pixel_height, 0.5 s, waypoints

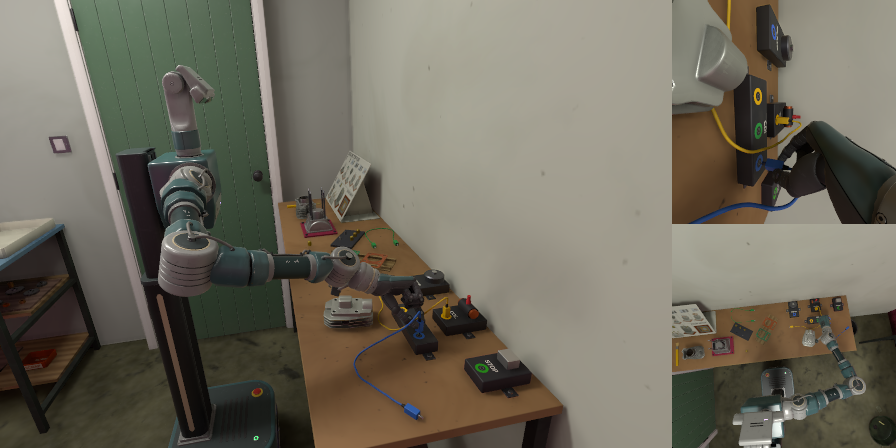R 167 510 713, 53 68 -51, 74 -8 67, 2, tips 16 35 124, 17 59 125, 7 45 63, -10 43 56, -22 42 51. Base. Camera 581, -2 35 94, 100 5 0

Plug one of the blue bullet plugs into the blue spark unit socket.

R416325057500500500498t501514495i501485495m500500501r500500500l501499500 B500500500
